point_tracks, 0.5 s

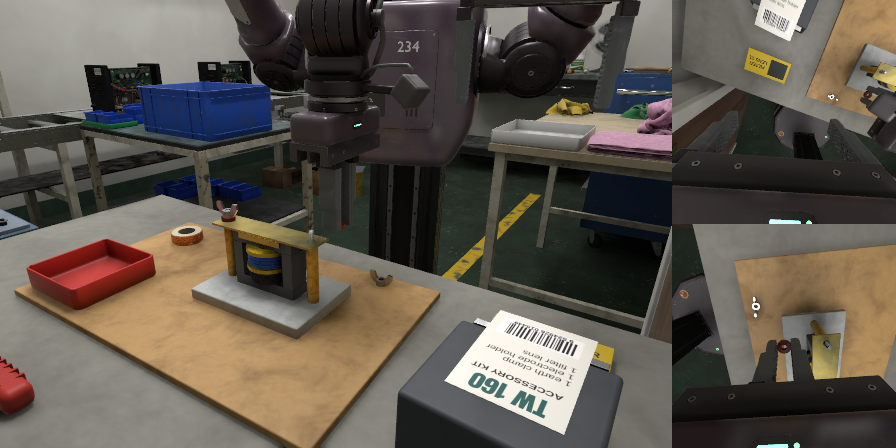R 2 -9 516, 0 93 36, -54 31 -78, 16. L 180 -122 413, 1 93 37, -94 -12 32, 110. Base. Camera 288, -1 -93 -36
0: (336.8, 109.4, 0.472)
1: (345.0, 211.1, 0.530)
2: (328.6, 220.2, 0.502)
10: (550.9, -59.3, 0.369)
11: (456.8, 89.5, 0.434)
12: (608.4, 92.8, 0.393)
base: (0.000, 0.000, 0.000)

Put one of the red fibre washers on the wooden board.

0: (357.1, 173.9, 0.536)
1: (359.8, 260.7, 0.587)
2: (352.1, 266.6, 0.571)
10: (551.1, -59.1, 0.369)
11: (457.0, 89.8, 0.434)
12: (608.8, 93.1, 0.393)
